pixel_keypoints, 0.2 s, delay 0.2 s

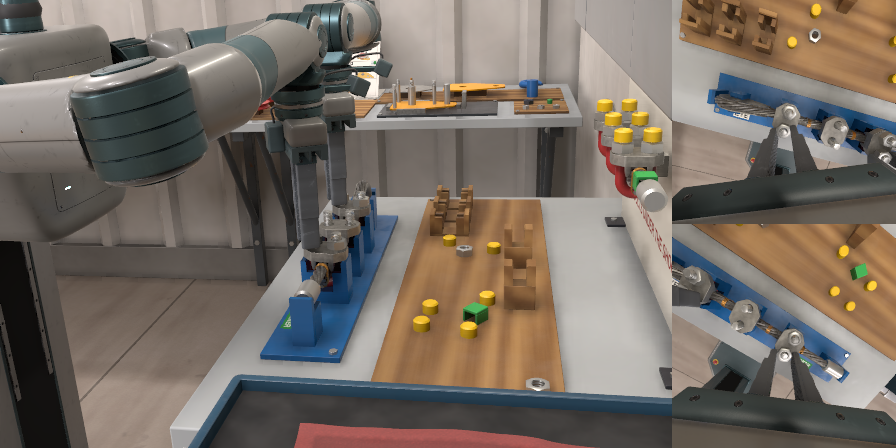R -38 15 1046, 6 94 32, 21 31 -93, 27. L 1 -47 1222, 6 94 33, 21 31 -93, 23. Camera 447, -6 -94 -33

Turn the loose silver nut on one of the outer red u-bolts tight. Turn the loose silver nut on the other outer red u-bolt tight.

R466386505479510490467516519 L497343504497455515506451493
